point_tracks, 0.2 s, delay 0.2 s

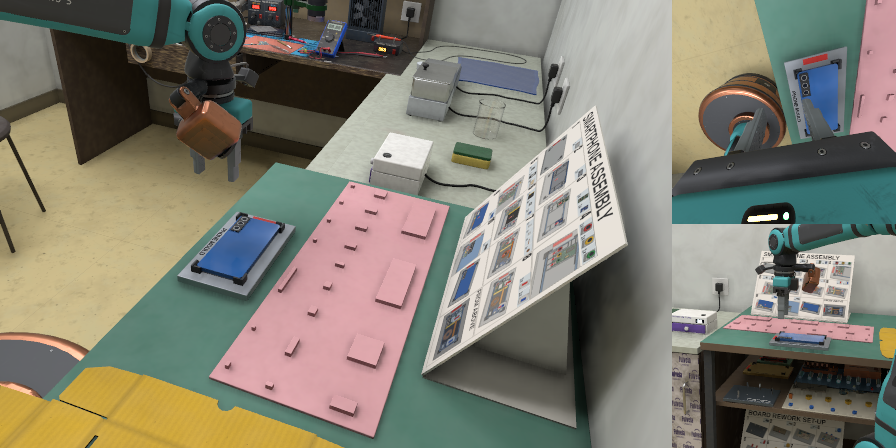R -196 -90 833, -9 83 55, 95 23 -21, 50. Camera 523, 9 -83 -55
0: (211.7, 97.0, 0.767)
1: (195.9, 163.5, 0.841)
2: (234.8, 172.6, 0.826)

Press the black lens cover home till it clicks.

0: (195.0, 69.4, 0.752)
1: (177.6, 138.8, 0.826)
2: (222.3, 149.0, 0.810)
